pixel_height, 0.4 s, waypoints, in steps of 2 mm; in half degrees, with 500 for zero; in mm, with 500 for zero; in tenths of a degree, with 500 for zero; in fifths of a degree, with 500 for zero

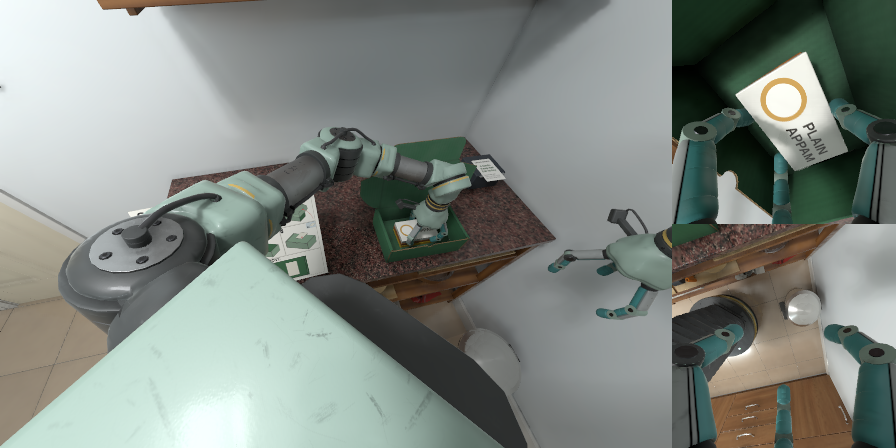R 525 457 164, 0 100 0, 83 0 -56, 101, tips 0 -59 147, 51 29 147, -51 29 146. L 269 620 387, 0 100 0, -18 0 98, 84, tips 0 63 146, 37 -25 146, -35 -25 146. Base. Head 37 55. Camera 1485, 0 82 57, 100 0 0

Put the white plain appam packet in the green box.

R587282514501500501501i500500500m500500500 L423219478500500500541t500513500i523490500m475490500 B500500499
